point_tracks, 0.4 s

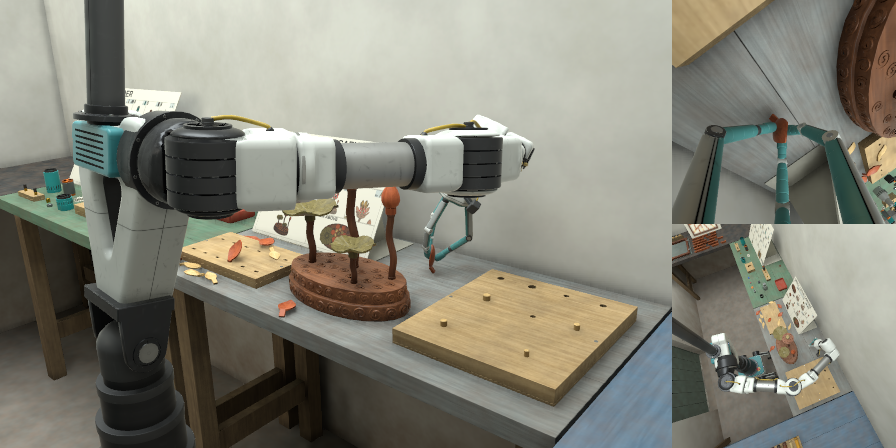R 212 66 1379, -31 84 45, -90 -41 14, 5, tips 0 -19 198, 3 -1 199, -4 -1 199. Base. Camera 543, -4 -95 -31
0: (449.4, 207.1, 1.325)
1: (433.5, 254.4, 1.377)
2: (423.3, 249.8, 1.381)
3: (0.000, -0.019, 0.198)
4: (0.003, -0.001, 0.199)
5: (-0.004, -0.001, 0.199)
base: (0.000, 0.000, 0.000)

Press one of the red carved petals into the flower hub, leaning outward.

0: (449.4, 207.7, 1.326)
1: (435.6, 255.9, 1.377)
2: (421.4, 249.5, 1.382)
3: (0.000, -0.025, 0.198)
4: (0.006, 0.004, 0.199)
5: (-0.007, 0.005, 0.200)
